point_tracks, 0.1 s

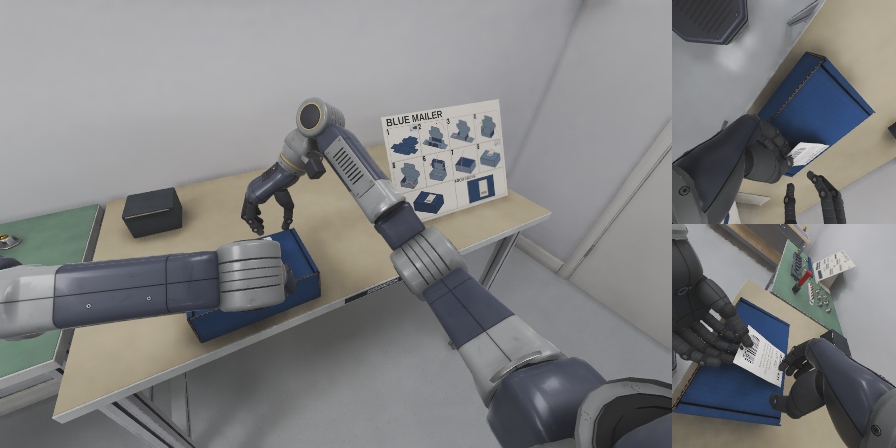R -134 5 592, 0 78 62, -98 13 -16, 36, tips 15 21 125, 21 72 125, 4 72 125, -12 73 122, -27 75 109. L -141 68 529, -21 -43 88, -6 -89 -45, 0, tips 16 -42 123, 21 -53 123, 4 -52 120, -13 -62 122, -28 -64 109. Base. Camera 1363, 0 -78 -62
0: (262.2, 175.0, 0.517)
1: (284.8, 223.8, 0.596)
2: (257.9, 227.3, 0.587)
3: (0.015, 0.021, 0.125)
4: (0.021, 0.072, 0.125)
5: (0.004, 0.072, 0.125)
6: (-0.012, 0.073, 0.122)
7: (-0.027, 0.075, 0.109)
10: (258.5, 302.5, 0.424)
11: (259.4, 254.7, 0.524)
12: (261.3, 263.5, 0.533)
13: (0.016, -0.042, 0.123)
14: (0.021, -0.053, 0.123)
15: (0.004, -0.052, 0.120)
16: (-0.013, -0.062, 0.122)
17: (-0.028, -0.064, 0.109)
base: (0.000, 0.000, 0.000)

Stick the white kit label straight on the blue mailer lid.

0: (262.4, 175.2, 0.517)
1: (284.9, 223.9, 0.597)
2: (258.1, 227.4, 0.588)
4: (0.021, 0.073, 0.125)
5: (0.004, 0.071, 0.125)
7: (-0.027, 0.074, 0.109)
10: (258.4, 302.6, 0.424)
11: (259.4, 254.9, 0.524)
12: (261.3, 263.7, 0.533)
13: (0.017, -0.051, 0.120)
14: (0.021, -0.049, 0.121)
15: (0.005, -0.049, 0.119)
base: (0.000, 0.000, -0.001)
